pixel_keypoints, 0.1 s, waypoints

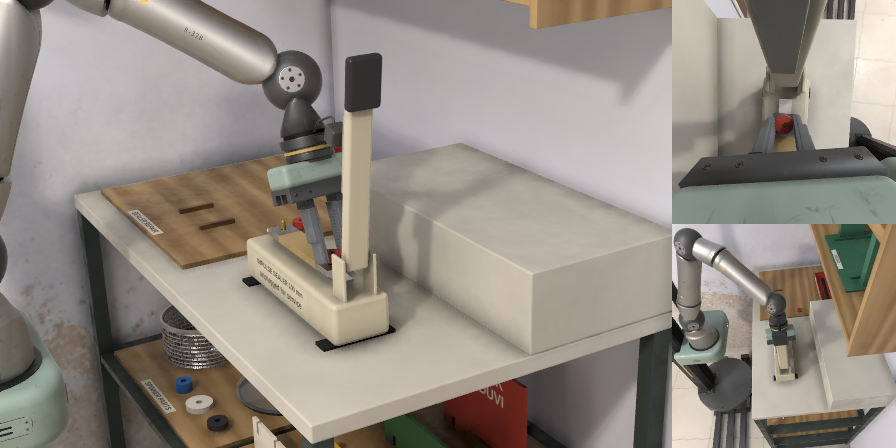R -5 35 1437, 23 97 7, -82 23 -53, 25. Base. Camera 645, -4 -93 -36

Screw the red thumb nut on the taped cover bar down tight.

R490402506511539494483543509 B500500500
